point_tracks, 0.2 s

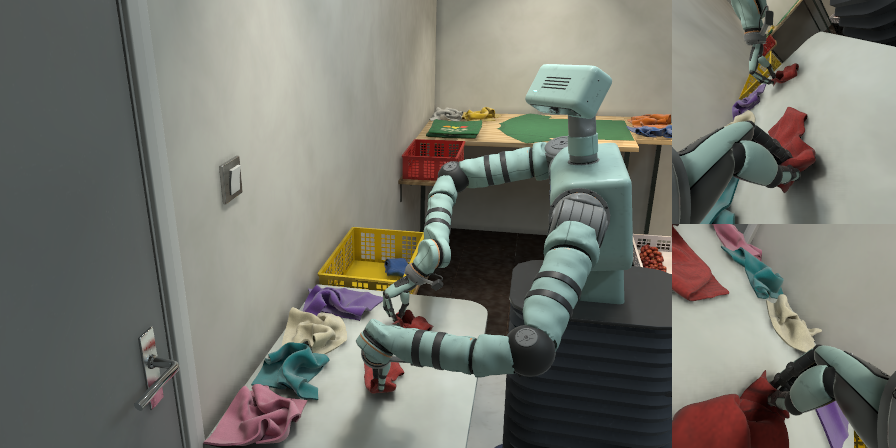R 158 246 1720, 1 93 37, -100 1 -1, 0, tips 13 29 105, 21 41 105, 5 41 107. L 100 356 1439, 4 92 39, 5 39 -92, 0, tips 13 -31 106, 17 -43 106, 4 -42 106. Base. Camera 997, -3 -93 -36
0: (395.6, 274.7, 1.676)
1: (398.1, 315.2, 1.720)
2: (390.6, 315.3, 1.720)
3: (0.013, 0.029, 0.105)
4: (0.021, 0.041, 0.105)
5: (0.005, 0.041, 0.107)
10: (379.1, 336.7, 1.392)
11: (380.1, 385.3, 1.430)
12: (379.1, 379.7, 1.448)
13: (0.013, -0.031, 0.106)
14: (0.017, -0.043, 0.106)
15: (0.004, -0.042, 0.106)
base: (0.000, 0.000, 0.000)

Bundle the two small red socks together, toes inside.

0: (395.6, 267.2, 1.668)
1: (398.1, 308.0, 1.712)
2: (390.6, 308.1, 1.712)
3: (0.015, 0.052, 0.096)
4: (0.016, 0.029, 0.099)
5: (0.004, 0.032, 0.101)
10: (378.9, 328.3, 1.384)
11: (380.1, 377.4, 1.421)
12: (379.0, 371.8, 1.440)
13: (0.015, -0.056, 0.095)
14: (0.016, -0.029, 0.099)
15: (0.004, -0.034, 0.102)
